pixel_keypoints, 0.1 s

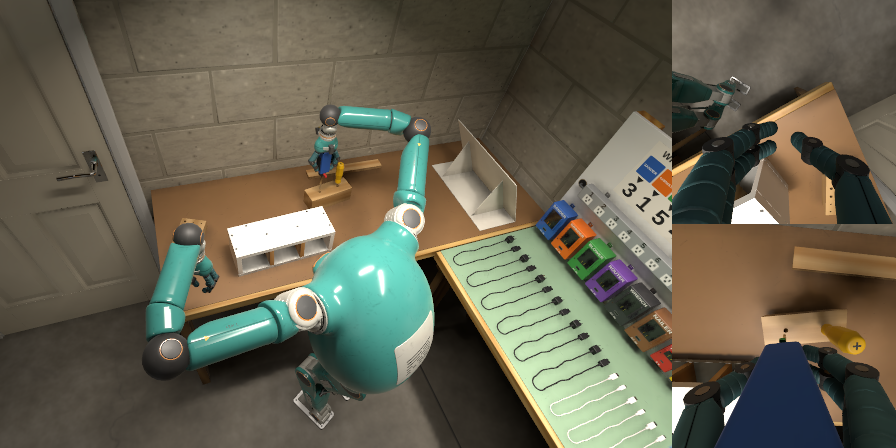R -50 -219 1498, -13 61 78, 87 -30 38, 35, tips 0 -26 145, 12 25 147, -12 27 146. L -400 179 1166, -13 63 77, -97 -24 3, 14, tips 0 16 146, 12 -15 147, -12 -15 147. Base. Camera 1234, 12 -63 -77

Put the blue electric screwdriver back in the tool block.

R490377502482415503490411500t500535483i500472489m500470488 L359555500359586500372592500i500500500m500501500 B500500500
